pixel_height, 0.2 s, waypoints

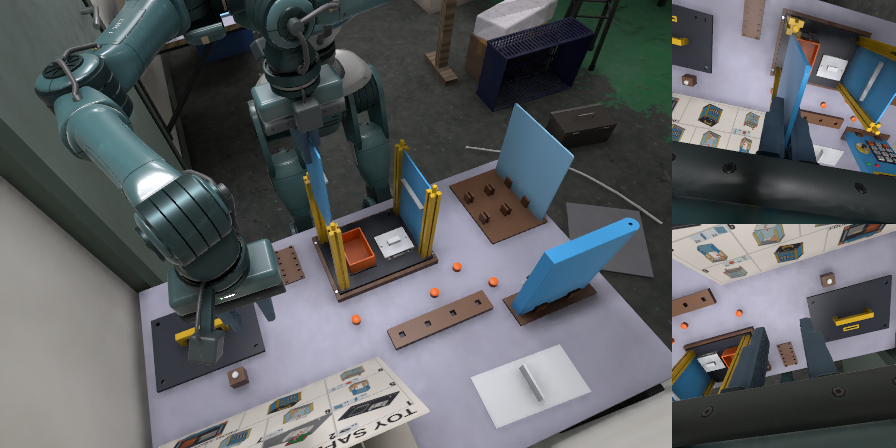R -153 465 196, 0 100 0, -95 0 -30, 32. L -80 420 433, 0 100 -2, 93 0 36, 3. Base. Camera 768, -8 81 58, 100 10 0

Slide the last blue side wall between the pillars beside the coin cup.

R251315303 L314174301500500500497 B500500500
